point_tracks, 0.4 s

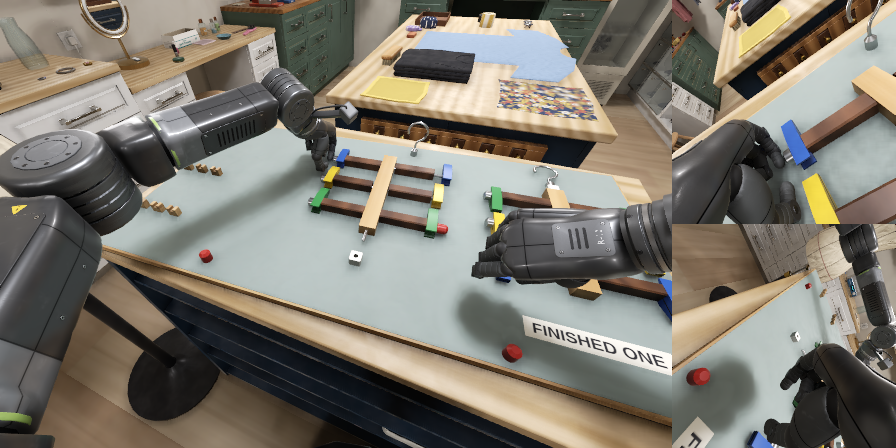R 218 67 359, 8 35 93, -99 -10 12, 23, tips 15 21 124, 15 73 125, 6 43 74, -10 40 66, -21 39 59. L -22 -141 658, 7 70 71, -31 69 -66, 8, tips 18 -31 107, 18 -63 108, 7 -44 74, -10 -40 66, -22 -39 59. Base. Camera 390, -2 -70 -72
0: (566.5, 250.2, 0.247)
1: (519.2, 276.4, 0.356)
2: (484.5, 272.3, 0.361)
3: (0.015, 0.021, 0.124)
4: (0.015, 0.073, 0.125)
5: (0.006, 0.043, 0.074)
6: (-0.010, 0.040, 0.066)
7: (-0.021, 0.039, 0.059)
10: (320.5, 115.1, 0.573)
11: (323.9, 167.4, 0.649)
12: (327.7, 161.1, 0.667)
13: (0.018, -0.031, 0.107)
14: (0.018, -0.063, 0.108)
15: (0.007, -0.044, 0.074)
16: (-0.010, -0.040, 0.066)
17: (-0.022, -0.039, 0.059)
base: (0.000, 0.000, 0.000)

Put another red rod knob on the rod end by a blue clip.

0: (642.1, 313.1, 0.218)
1: (530.9, 293.9, 0.339)
2: (503.4, 305.2, 0.329)
6: (-0.010, 0.040, 0.065)
10: (320.5, 115.0, 0.573)
11: (324.0, 167.4, 0.649)
12: (327.7, 161.1, 0.667)
16: (-0.010, -0.040, 0.065)
17: (-0.021, -0.039, 0.060)
